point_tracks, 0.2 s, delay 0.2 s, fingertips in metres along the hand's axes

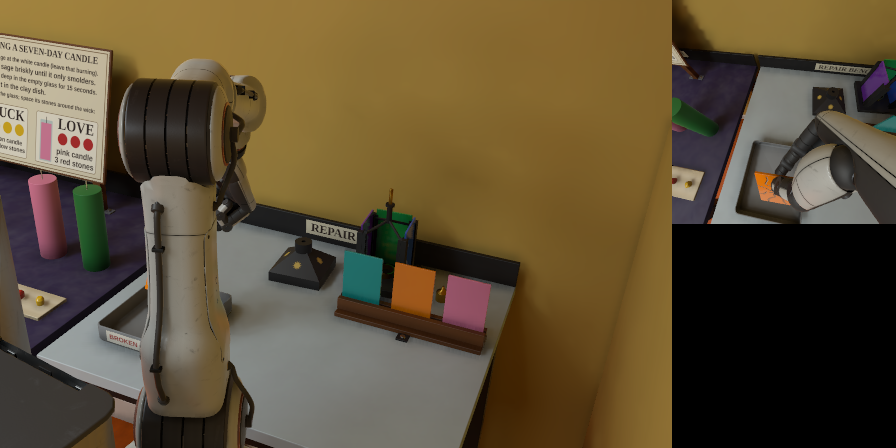R -283 3 1267, -65 73 20, 42 13 90, 0, tips 21 56 176, 23 76 178, 9 64 89, -14 61 80, -31 59 73. Base. Camera 1667, 4 -89 -45
0: (220.6, 175.4, 1.243)
1: (176.5, 223.9, 1.258)
2: (183.3, 225.3, 1.276)
3 thumb: (0.021, 0.056, 0.176)
4 index: (0.023, 0.076, 0.178)
5 middle: (0.009, 0.064, 0.089)
6 ring: (-0.014, 0.061, 0.080)
7 little: (-0.031, 0.059, 0.073)
base: (0.000, 0.000, 0.000)

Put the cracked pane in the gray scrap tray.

0: (195.7, 202.4, 1.256)
1: (150.1, 249.6, 1.263)
2: (157.0, 251.3, 1.281)
3 thumb: (0.024, 0.068, 0.172)
4 index: (0.025, 0.064, 0.174)
6 ring: (-0.015, 0.061, 0.079)
